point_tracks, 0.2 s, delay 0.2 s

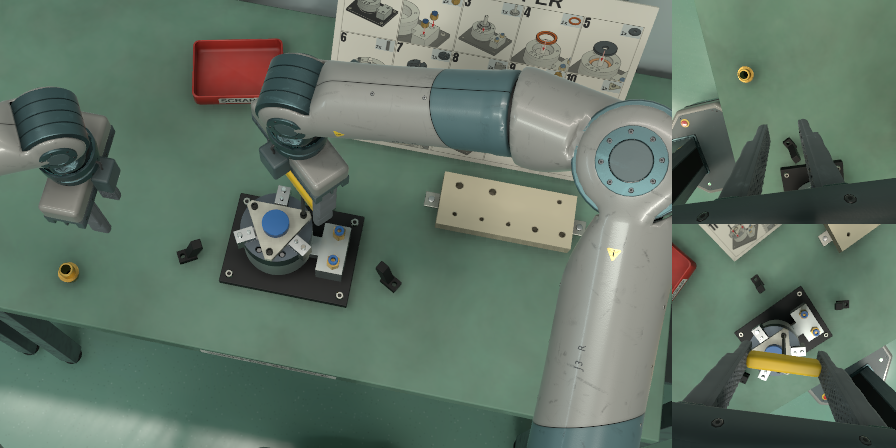R -43 -46 1187, -1 32 95, 58 77 -25, 79. L -305 -20 1237, -1 32 95, 20 -93 31, 36. Base. Camera 1328, 1 -32 -95
0: (299.0, 149.5, 1.073)
1: (279.3, 157.4, 1.199)
2: (323.9, 216.9, 1.174)
10: (81.3, 174.5, 1.124)
11: (110.0, 188.5, 1.246)
12: (98.3, 227.4, 1.229)
base: (0.000, 0.000, 0.000)

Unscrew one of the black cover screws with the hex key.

0: (299.3, 152.0, 1.081)
1: (296.2, 157.2, 1.209)
2: (307.2, 221.3, 1.181)
10: (81.2, 174.6, 1.124)
11: (109.9, 188.6, 1.246)
12: (98.2, 227.5, 1.229)
